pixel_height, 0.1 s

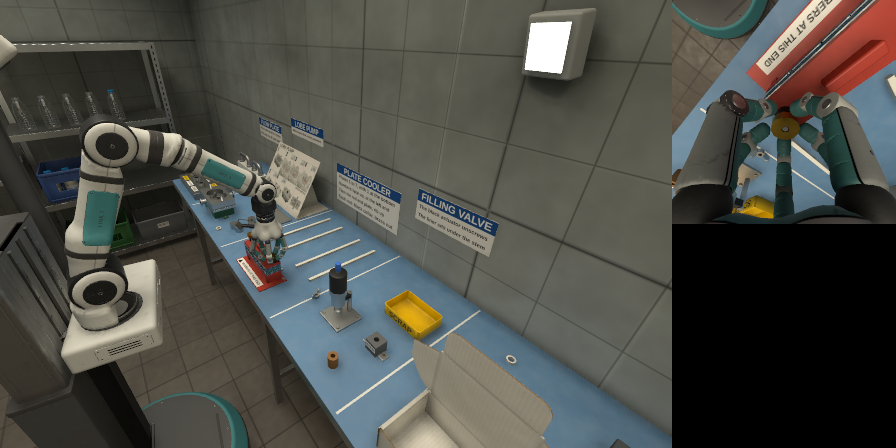R -231 671 916, 0 100 0, 88 0 47, 35, tips 0 -26 146, 24 -8 146, 15 20 145, -15 20 146, -24 -8 145. Base. Camera 786, 0 51 86, 100 0 0

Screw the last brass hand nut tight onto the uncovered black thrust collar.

R269255115500448500505t500498501i503499502m502502501r498502501l497499501 B500500500
